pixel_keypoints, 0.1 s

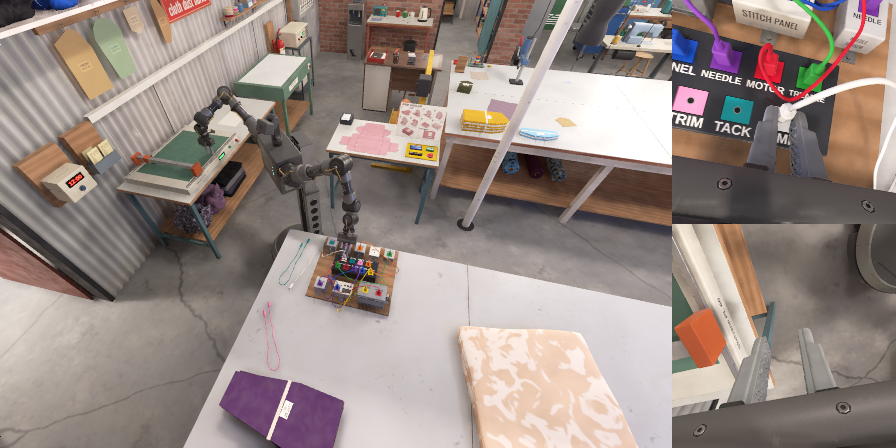R -955 -545 2235, 1 67 74, 96 20 -19, 27. L 52 173 1705, -15 96 24, -97 -19 18, 12. Base. Camera 2391, -1 -66 -75

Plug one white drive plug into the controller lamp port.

R369371500 L511515503506543502509545503 B500500500
